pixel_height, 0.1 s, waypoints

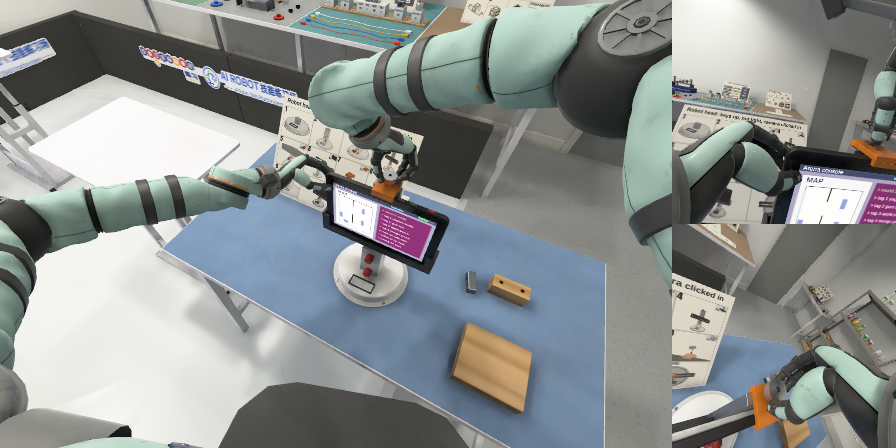R 98 390 417, 0 100 0, 98 0 21, 20, tips 10 23 104, 18 58 105, 3 54 105. L -14 447 459, 87 48 -9, -19 17 -97, 10, tips 13 -27 104, 18 -51 105, 4 -49 104. Base. Camera 732, 0 79 61, 100 0 0

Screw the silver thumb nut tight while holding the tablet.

R389174342500496500499t500499500i501499500m500501500 L330181286500500500490t501483494i499511496m500503500 B500500500
